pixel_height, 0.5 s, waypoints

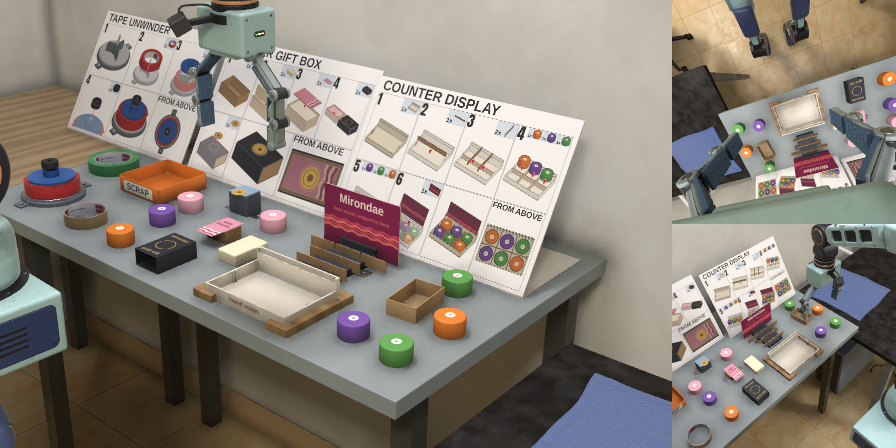R -133 435 1309, 0 100 0, -71 0 70, 138. Base. Camera 739, 0 40 92, 100 0 0

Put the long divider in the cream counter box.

B526495500
